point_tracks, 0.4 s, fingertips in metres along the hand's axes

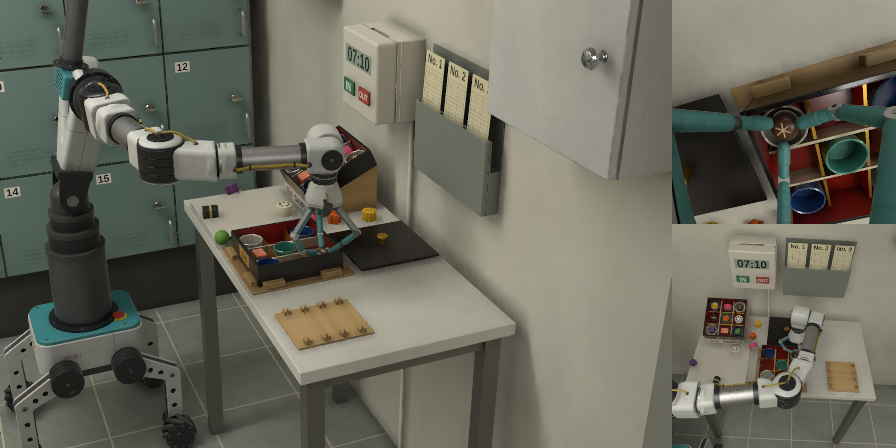R -32 86 2227, -2 91 42, -92 -18 34, 30, tips 0 -20 167, 19 11 167, -19 10 167. Base. Camera 1047, 0 -90 -43
0: (322.4, 213.1, 2.177)
1: (331.2, 261.9, 2.219)
2: (311.8, 257.7, 2.236)
3 thumb: (0.000, -0.020, 0.167)
4 index: (0.019, 0.011, 0.167)
5 middle: (-0.019, 0.010, 0.167)
base: (0.000, 0.000, 0.000)

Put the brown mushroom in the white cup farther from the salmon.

0: (322.4, 213.0, 2.177)
1: (332.0, 262.0, 2.218)
2: (311.0, 257.4, 2.237)
3 thumb: (0.000, -0.024, 0.167)
4 index: (0.021, 0.011, 0.167)
5 middle: (-0.020, 0.012, 0.167)
